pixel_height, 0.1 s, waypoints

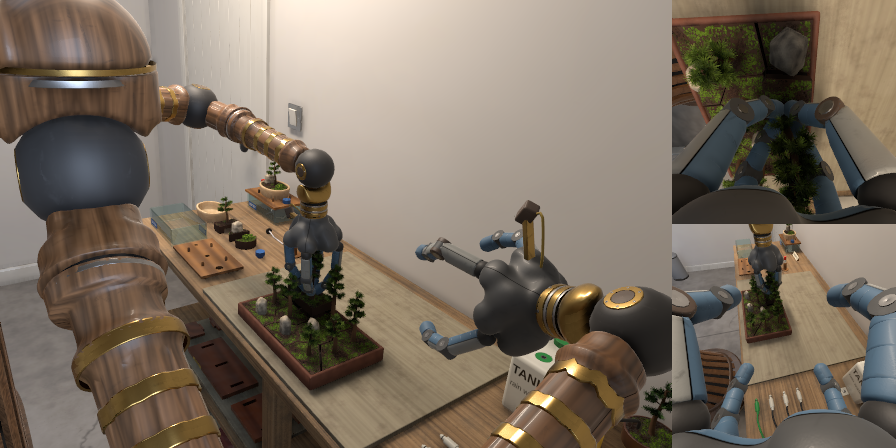R 201 354 654, -34 34 88, 75 66 3, 132, tips 0 -76 179, 76 0 179, 0 76 179, -76 0 179. L -21 584 1043, 2 100 3, 21 -3 98, 5, tips 0 12 178, 12 0 178, -1 -12 178, -13 0 178. Base. Camera 690, 2 38 93, 100 -6 0

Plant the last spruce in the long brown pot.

R459285336500500500499t500500500i500500500m500500500r500500500 L310287102502502498495t498492495i487501492m502512493r508500496 B500500500
